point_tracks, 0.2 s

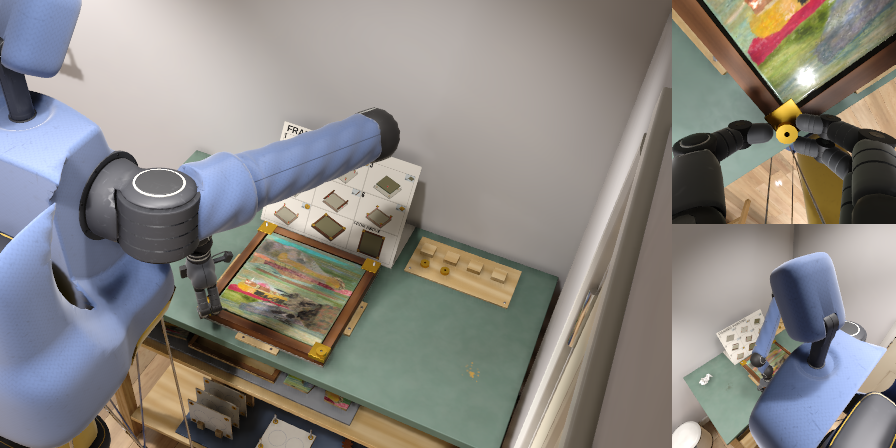R -340 204 1956, -5 72 70, 41 65 -64, 25, tips 0 -24 158, 15 23 160, -15 23 160. Base. Camera 1571, 5 -72 -70
0: (199.5, 270.8, 1.873)
1: (200.6, 295.9, 1.971)
2: (205.7, 308.3, 1.942)
3: (0.000, -0.024, 0.158)
4: (0.015, 0.023, 0.160)
5: (-0.015, 0.023, 0.160)
base: (0.000, 0.000, 0.000)

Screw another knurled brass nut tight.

0: (199.2, 271.1, 1.872)
1: (197.0, 297.9, 1.965)
2: (208.8, 306.9, 1.946)
3: (0.000, -0.024, 0.159)
4: (0.015, 0.024, 0.160)
base: (0.000, 0.000, 0.001)
